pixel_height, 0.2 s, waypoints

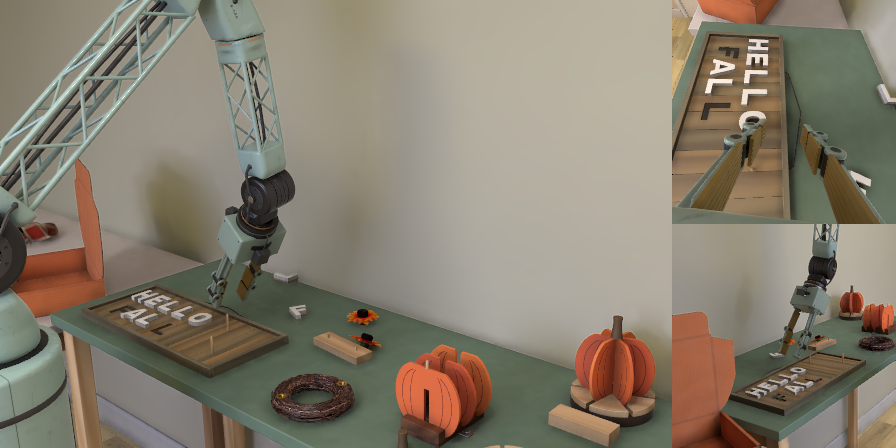R -268 681 1768, -34 83 44, 79 0 62, 61. Camera 760, -1 28 96, 100 3 0

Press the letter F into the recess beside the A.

R281288074501526501493
